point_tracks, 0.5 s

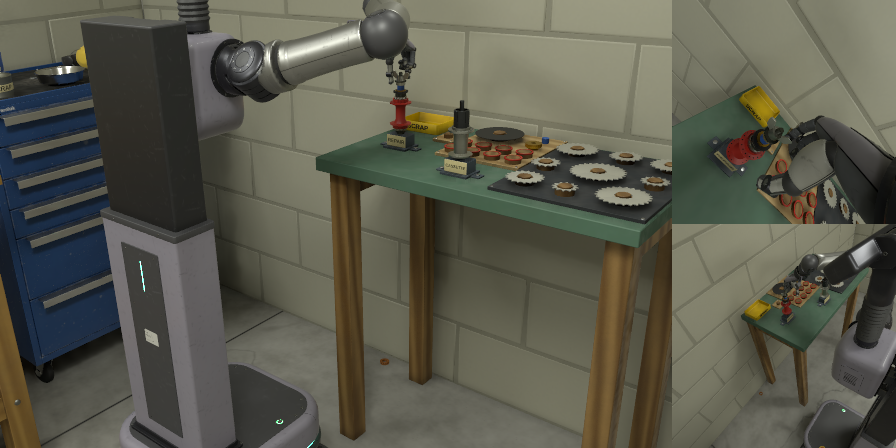R 153 -356 1753, 3 92 38, 65 -31 69, 36, tips 13 7 104, 12 76 105, 5 37 63, -8 34 56. Base. Camera 1390, -3 -92 -38
0: (398.2, 25.3, 1.707)
1: (391.2, 78.2, 1.733)
2: (404.8, 74.3, 1.772)
3: (0.013, 0.007, 0.104)
4: (0.012, 0.076, 0.105)
5: (0.005, 0.037, 0.063)
6: (-0.008, 0.034, 0.056)
base: (0.000, 0.000, 0.000)

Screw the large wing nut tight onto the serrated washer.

0: (395.3, 25.8, 1.699)
1: (388.7, 78.8, 1.727)
2: (401.6, 75.1, 1.764)
4: (0.012, 0.068, 0.105)
